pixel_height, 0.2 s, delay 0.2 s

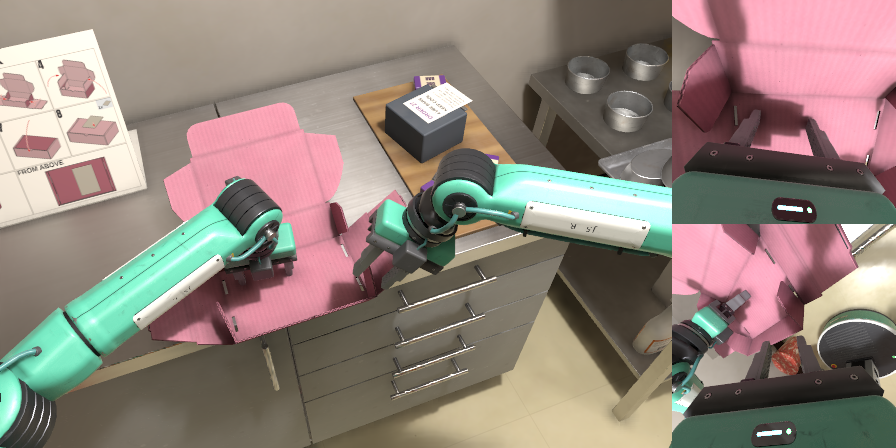R 28 672 471, -51 86 1, 85 50 -16, 38. L -151 769 547, -4 98 21, 98 0 21, 68. Base. Camera 786, -3 76 64, 100 4 0

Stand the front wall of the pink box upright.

R345281101464559502526 L263271021498495499497 B500500500
